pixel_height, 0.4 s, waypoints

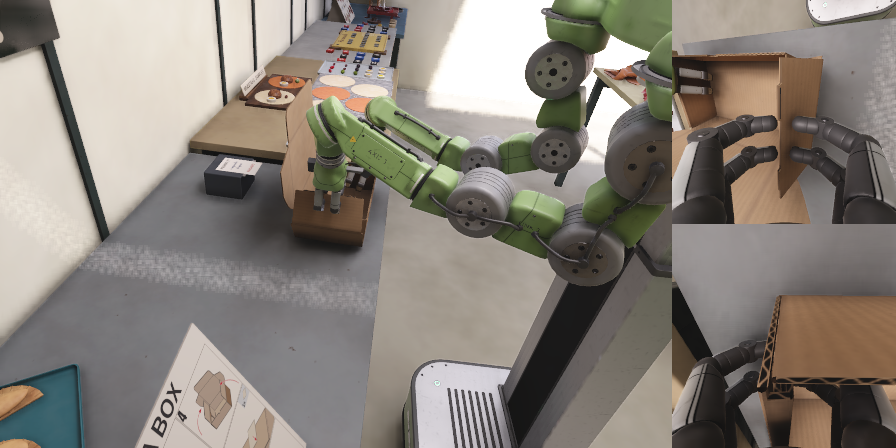R 95 685 1164, -22 97 5, -14 1 -99, 4, tips 19 -11 130, 18 9 130, -18 8 129, -18 -13 130. L 25 556 872, 6 93 37, -16 38 -91, 13, tips 19 15 130, 18 -14 130, -18 -14 130, -18 14 130. Base. Camera 697, 4 58 81, 100 -7 0

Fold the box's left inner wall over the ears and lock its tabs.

R351184012500500500496t500513490i500481486m500483489r500516491 L328204151484500503515t500506501i500493501m500493500r500507501 B500500500
